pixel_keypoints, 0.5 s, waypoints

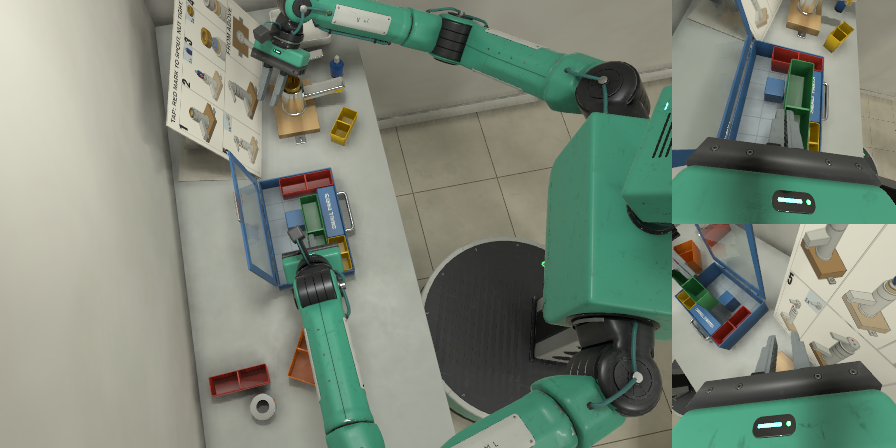R -147 -274 1311, -33 82 46, -89 -44 16, 21. L -56 36 1253, -11 -40 91, 98 -21 3, 2. Base. Camera 1296, 0 -33 -94

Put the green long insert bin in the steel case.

R447231500 L480570517478528515471530515 B500500500
